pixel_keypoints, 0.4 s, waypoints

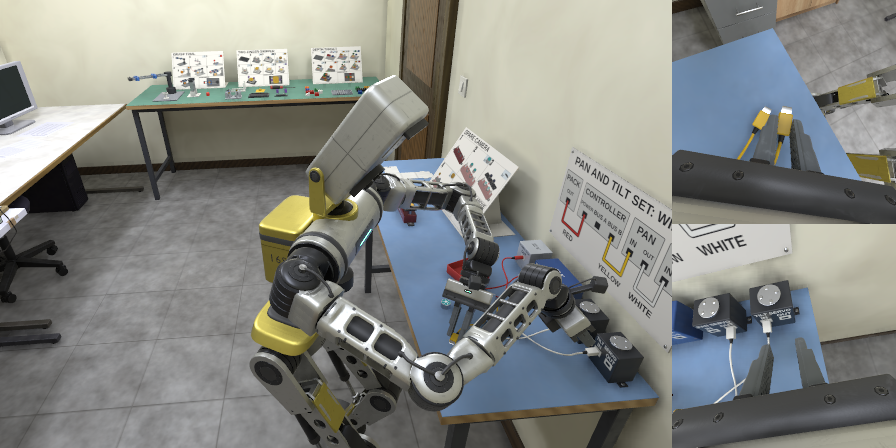R 527 236 918, 66 60 45, 13 51 -85, 28. L 292 266 1042, -32 95 -1, -83 -27 49, 16. Base. Camera 1627, -2 -86 -51

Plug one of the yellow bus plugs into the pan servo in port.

R720619500 L636559492630634473638635488 B500500500
